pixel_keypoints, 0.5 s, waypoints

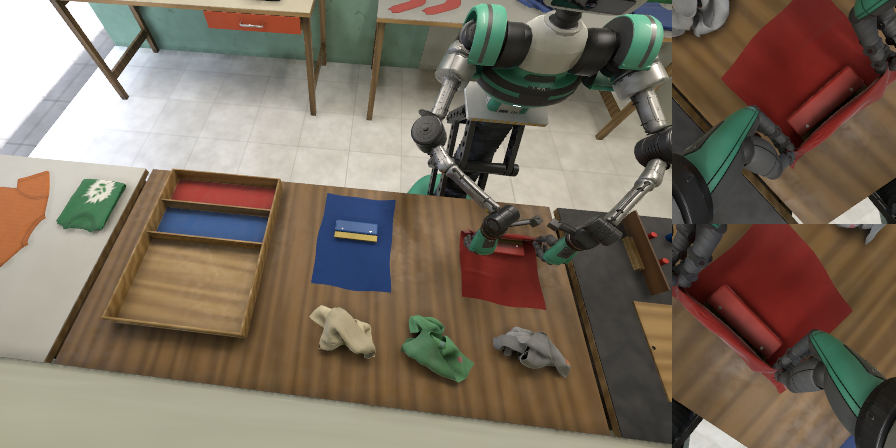R 477 42 1010, 5 -23 97, 7 97 22, 0, tips 15 41 125, 24 51 126, 5 50 125, -13 47 121, -27 49 110. L 669 68 994, 9 -22 97, 25 -94 -24, 0, tips 16 -32 123, 21 -45 124, 6 -43 123, -13 -47 122, -28 -49 109. Base. Camera 962, 1 -48 -88

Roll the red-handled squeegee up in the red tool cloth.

R655545506639519502638527503t503530486i495481492m500493496r500501500l500500500 L720558505699532501696540503t502476490i498515492m499504497r500499500l501500500 B500500500
